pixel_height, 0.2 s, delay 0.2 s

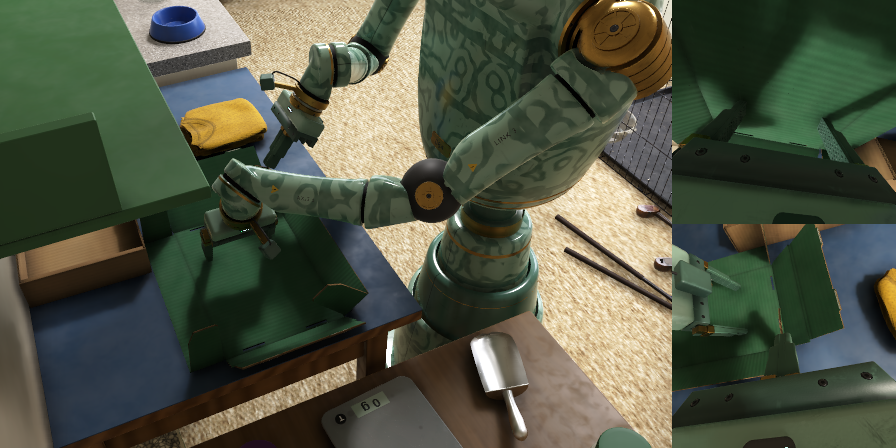R -126 776 1012, -53 81 -24, -42 0 91, 0. L -183 862 877, -17 92 34, -90 0 -43, 101. Base. Camera 879, -1 68 73, 100 1 0

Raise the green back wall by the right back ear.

R240154135503500494501 L238247009499500500500 B500500500
